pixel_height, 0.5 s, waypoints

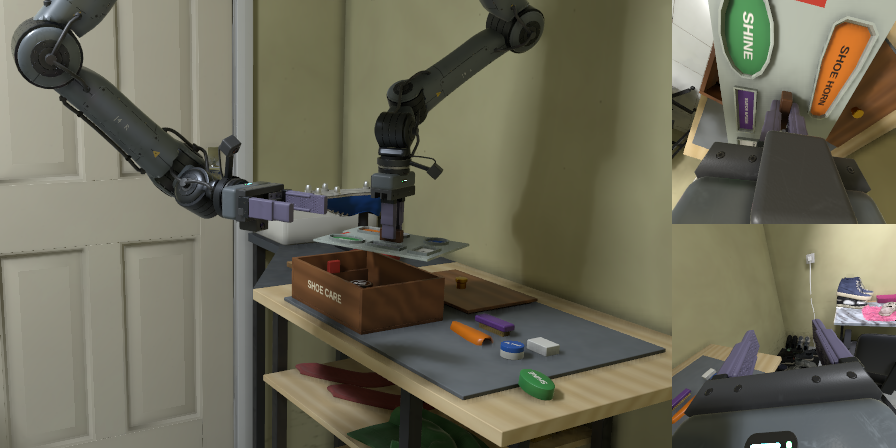R -45 226 1252, 82 0 -57, -57 0 -82, 76. L 121 350 1687, 0 100 0, 57 0 82, 13. Base. Camera 528, 0 20 98, 100 -2 0

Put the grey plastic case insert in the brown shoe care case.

R302207302 L365244146500547500487 B500500500
